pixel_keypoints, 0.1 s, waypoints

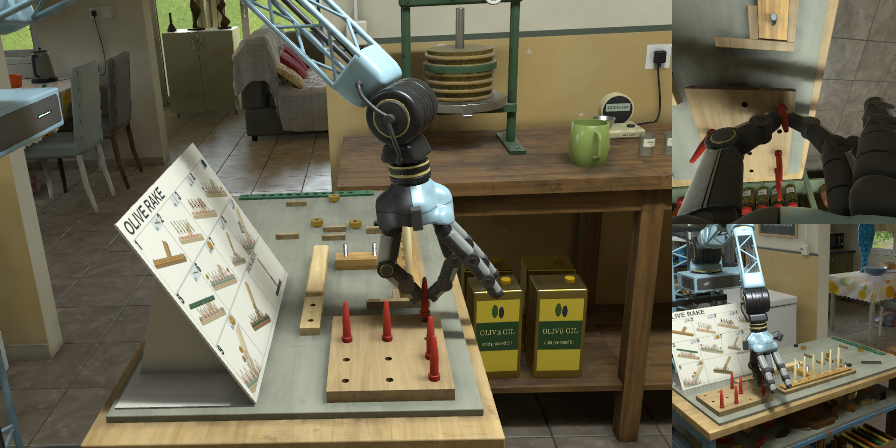R 135 99 1105, 15 93 34, 99 -13 -8, 4, tips 0 -15 175, 30 108 170, 0 12 178, -30 103 173. Base. Camera 565, -5 -94 -34

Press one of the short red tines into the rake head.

R575427510578538509590535510t500530482i500500500m500453468r500498501 B500500500
